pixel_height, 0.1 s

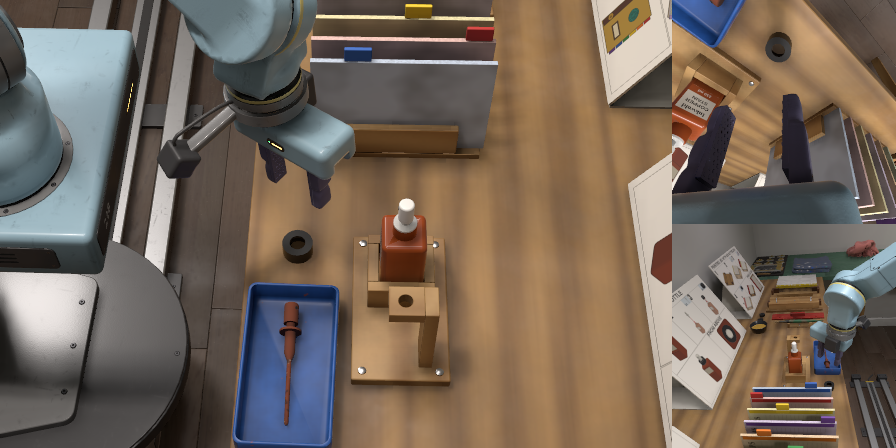R -53 749 568, 7 100 -7, -77 10 63, 41. Camera 866, 0 83 56, 100 0 0

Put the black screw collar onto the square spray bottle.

R285190077506539503500
